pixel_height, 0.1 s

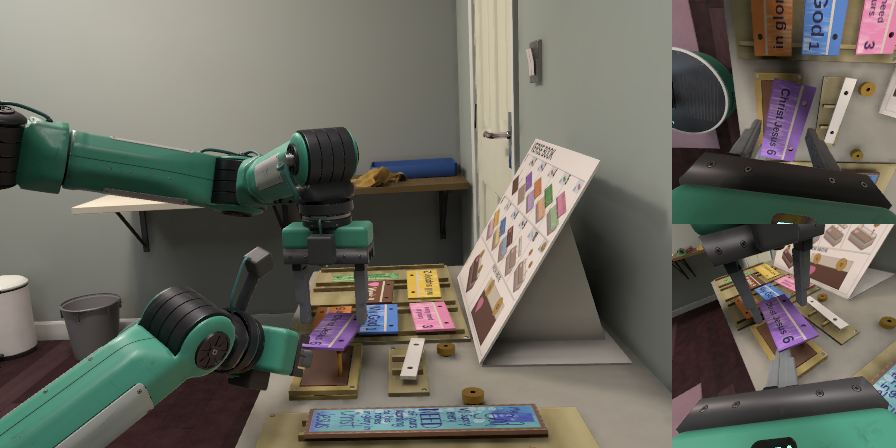R -63 312 777, 47 47 75, 85 0 -53, 0. L -21 277 836, 0 100 0, 97 0 -23, 65. Camera 354, -1 18 98, 100 6 0

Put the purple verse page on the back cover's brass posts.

R300357042 L333313077500501500503
